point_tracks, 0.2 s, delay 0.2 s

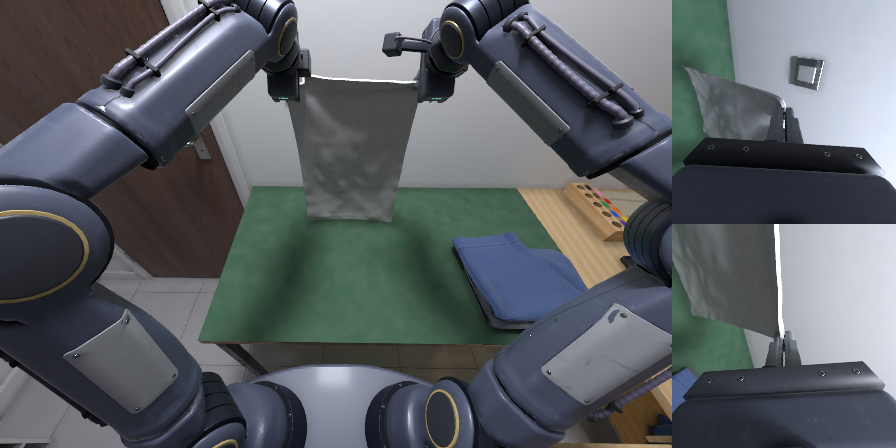R 171 -290 506, 1 -23 97, 1 -97 -23, 3. L -87 -293 509, 1 -22 97, 1 -97 -22, 3. Base. Head 0 49. Camera 1461, 0 -66 -75
0: (442.6, 56.6, 0.389)
1: (417.9, 87.8, 0.509)
2: (418.8, 75.7, 0.504)
10: (279.3, 56.1, 0.392)
11: (292.5, 75.3, 0.506)
12: (292.9, 87.7, 0.511)
base: (0.000, 0.000, 0.000)
head: (0.000, 0.851)

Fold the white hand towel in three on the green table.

0: (443.0, 95.9, 0.385)
1: (418.1, 122.6, 0.505)
2: (418.7, 112.0, 0.502)
10: (278.4, 95.7, 0.388)
11: (292.0, 111.5, 0.505)
12: (292.3, 122.4, 0.508)
